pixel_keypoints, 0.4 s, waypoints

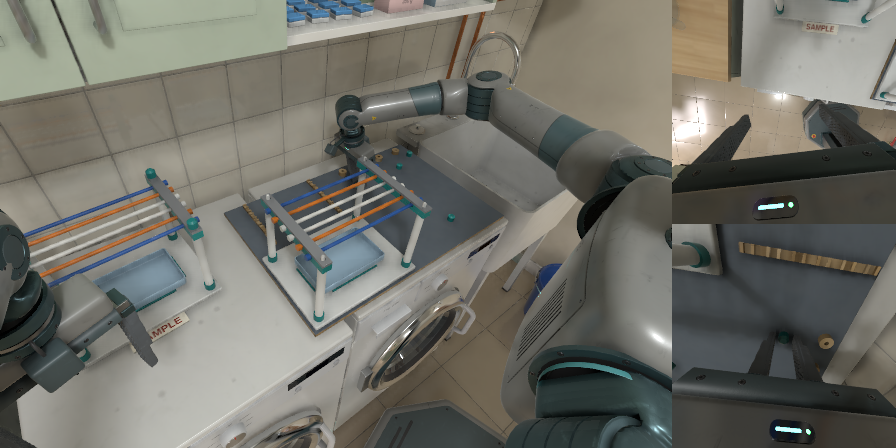R 72 -134 1148, 14 59 79, -60 -59 54, 31. L -286 209 433, -7 71 70, 57 -54 61, 128. Base. Camera 736, 7 -71 -70

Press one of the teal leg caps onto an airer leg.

R518396505527444505517432504 L211691500315690500192847500 B500500500
